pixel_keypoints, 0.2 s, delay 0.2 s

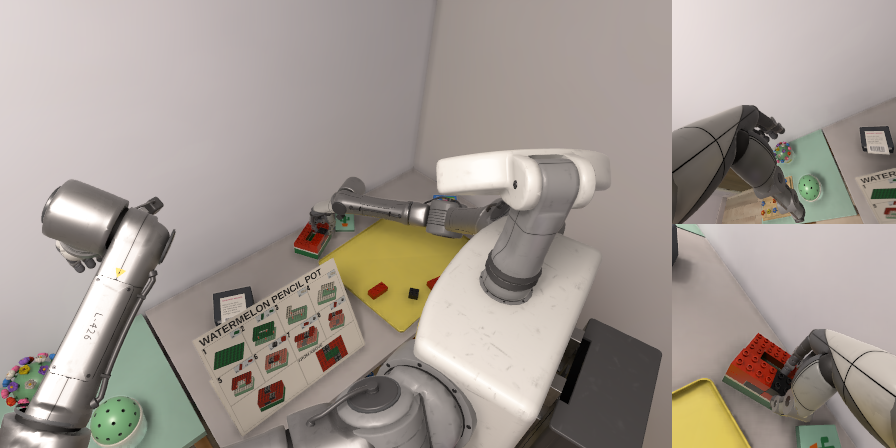R -51 25 1508, 1 74 67, -92 -25 30, 20, tips 14 25 134, 16 73 135, 7 49 68, -11 47 60. L -384 87 705, 1 73 68, 79 41 -46, 104, tips 9 10 133, 25 -112 135, 6 -113 135, -11 -113 131. Base. Camera 1913, -1 -73 -68

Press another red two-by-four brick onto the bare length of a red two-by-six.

R489466470497508470484502473t500496500i500506500m500498508r501497507 L248498501298600501260550501 B500500500
